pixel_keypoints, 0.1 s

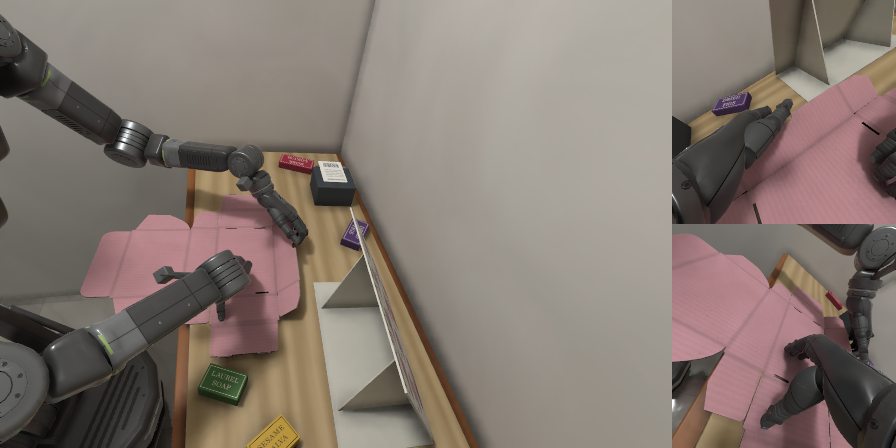R -249 153 812, -18 71 68, -9 -70 71, 96, tips 15 -13 123, 21 106 124, 5 106 125, -13 107 122, -28 104 102. L -151 51 940, -19 92 35, -98 -17 -9, 0, tips 65 -96 80, 23 -82 105, 5 -84 111, -13 -78 105, -32 -69 91. Base. Camera 716, 19 -74 -65

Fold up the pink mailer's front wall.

R387553513384640505392576509t500501500i500500500m495500502r500500500l500500500 L437454480426520480434522480t500500499i501504499m500500500r500500501l500500500 B500500500
